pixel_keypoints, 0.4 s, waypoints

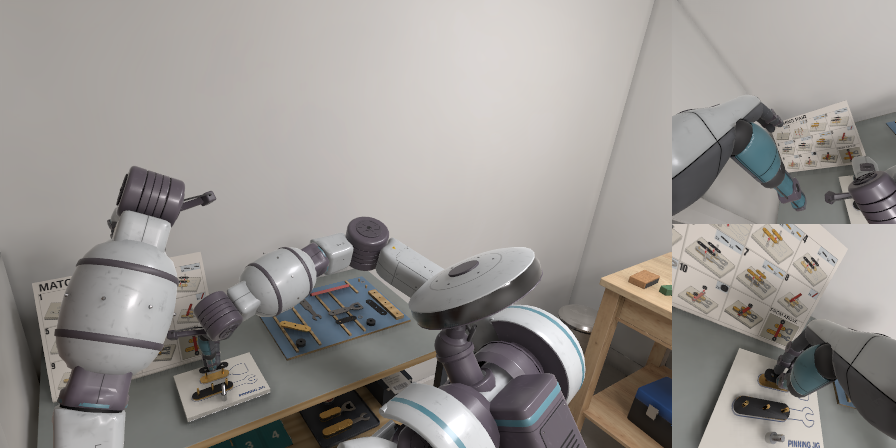R -322 359 1171, -5 92 40, -28 -40 88, 0, tips 21 51 152, 34 68 155, 9 66 153. L -381 69 895, -14 79 60, 70 51 -51, 119, tips 22 14 152, 30 -130 154, 6 -130 154. Base. Camera 884, 3 -92 -40

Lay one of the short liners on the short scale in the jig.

R372649500376710502376702502t501504498i499497499m500499500 L301478500 B500500500
